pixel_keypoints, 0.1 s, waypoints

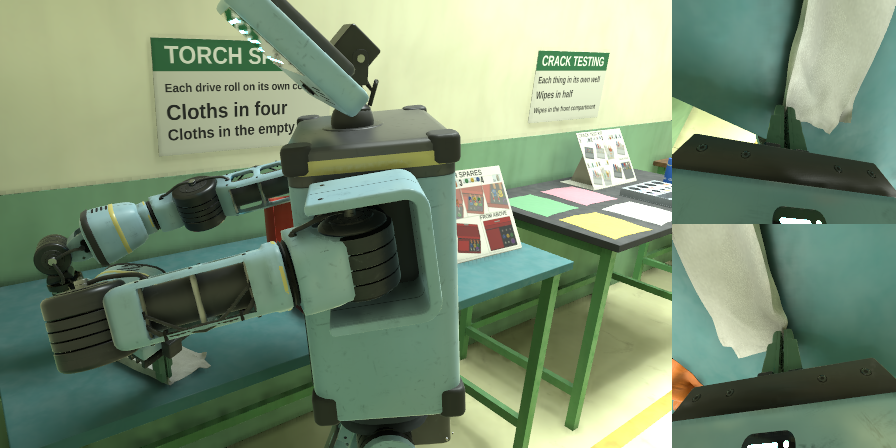R -538 252 1169, 18 91 37, -53 41 -74, 3. L -342 297 1061, -7 85 52, 53 -41 74, 3. Base. Camera 665, 4 -95 -32

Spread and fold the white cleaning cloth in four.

R235599499262662505245678493 L322653499335712506320731492 B500500500
